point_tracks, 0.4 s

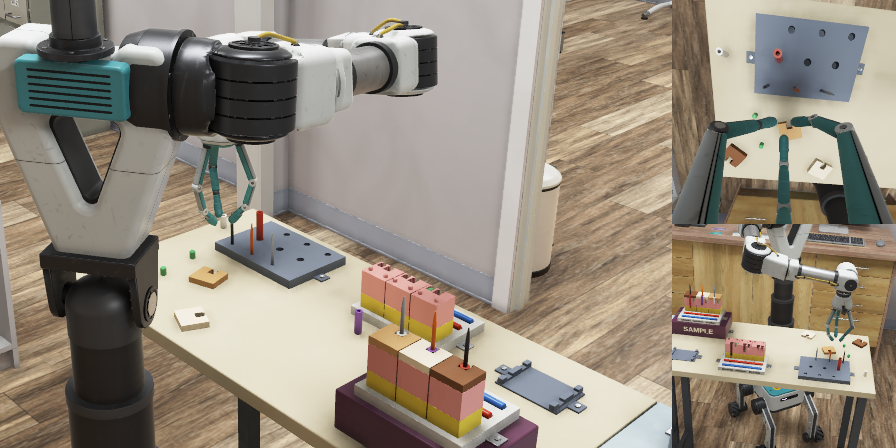R -207 -15 1893, -3 91 41, 35 40 -85, 25, tips 0 -19 199, 16 10 200, -16 9 200. Base. Camera 902, 3 -90 -42
0: (219.8, 152.6, 1.844)
1: (217.5, 210.2, 1.912)
2: (223.8, 219.8, 1.874)
3: (0.000, -0.019, 0.199)
4: (0.016, 0.010, 0.200)
5: (-0.016, 0.009, 0.200)
base: (0.000, 0.000, 0.000)

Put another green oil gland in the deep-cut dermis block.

0: (189.4, 177.4, 1.900)
1: (188.3, 231.9, 1.970)
2: (193.9, 242.0, 1.932)
